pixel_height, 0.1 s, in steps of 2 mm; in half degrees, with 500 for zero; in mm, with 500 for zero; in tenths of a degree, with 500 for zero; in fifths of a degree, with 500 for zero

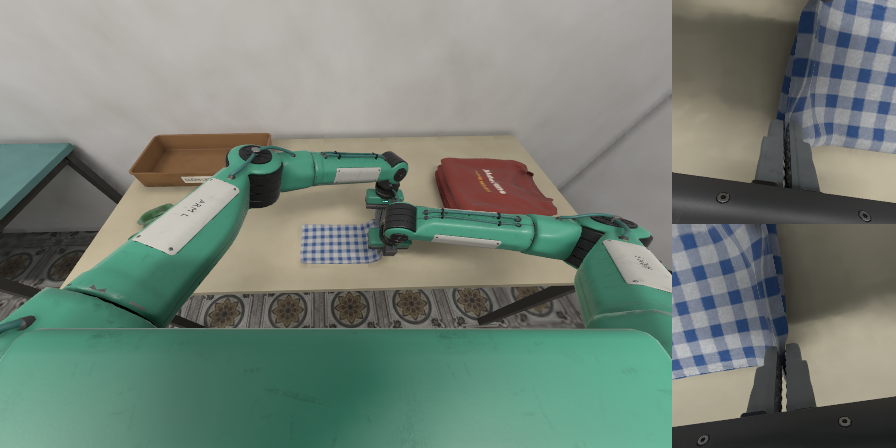R 143 626 338, -2 98 18, 100 2 -1, 5. L 147 629 452, -3 98 -17, -100 -3 1, 3. Base. Head 0 55. Camera 1486, 0 82 57, 100 0 0

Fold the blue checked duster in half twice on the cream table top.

R375245440500500495499 L373216439500500495501 B500500500
